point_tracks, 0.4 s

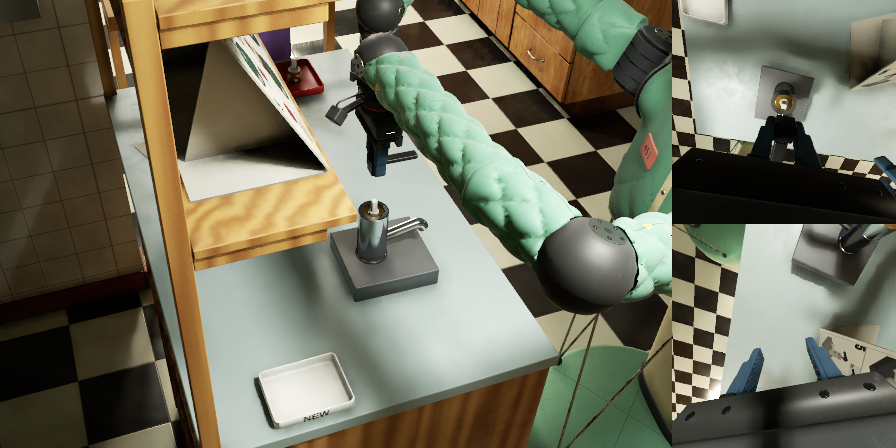R 78 -239 1665, -1 73 68, -63 53 -57, 59. L 71 -106 1472, -1 74 68, -30 -65 70, 25. Base. Camera 1185, 1 -73 -68
0: (376.6, 50.2, 1.583)
1: (385.8, 94.1, 1.688)
2: (361.9, 111.8, 1.642)
10: (378.4, 105.9, 1.391)
11: (371.0, 155.1, 1.488)
12: (379.6, 170.4, 1.456)
base: (0.000, 0.000, 0.000)

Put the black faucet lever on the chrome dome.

0: (376.4, 50.0, 1.584)
1: (385.7, 94.0, 1.689)
2: (361.8, 111.6, 1.643)
10: (377.3, 121.5, 1.414)
11: (371.3, 171.2, 1.506)
12: (377.3, 182.1, 1.484)
